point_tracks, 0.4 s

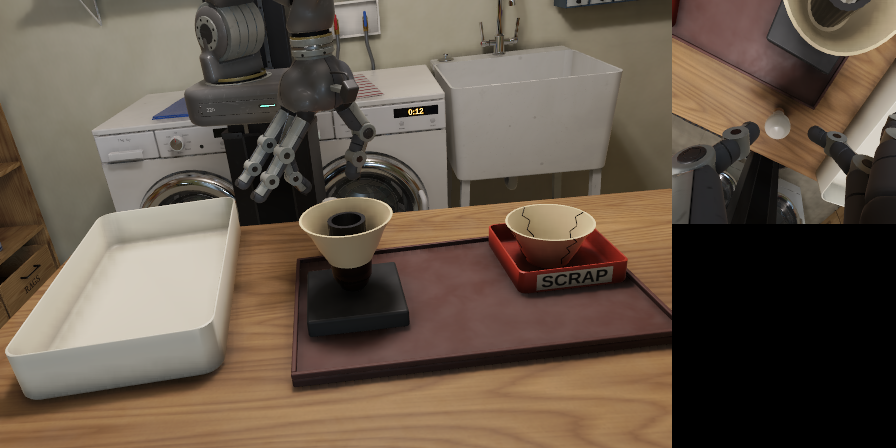R -12 -78 849, 11 90 42, -89 28 -37, 60, tips 0 -43 176, 30 121 160, 0 40 178, -30 125 157. Camera 440, -11 -90 -42
0: (317.3, 94.0, 0.798)
1: (349.7, 166.0, 0.863)
2: (303.4, 178.8, 0.834)
3: (0.000, -0.043, 0.176)
4: (0.030, 0.121, 0.160)
5: (0.000, 0.040, 0.178)
6: (-0.030, 0.125, 0.157)

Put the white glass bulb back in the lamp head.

0: (316.3, 101.7, 0.832)
1: (340.4, 168.3, 0.910)
2: (310.1, 185.5, 0.854)
4: (0.030, 0.125, 0.157)
6: (-0.030, 0.124, 0.158)
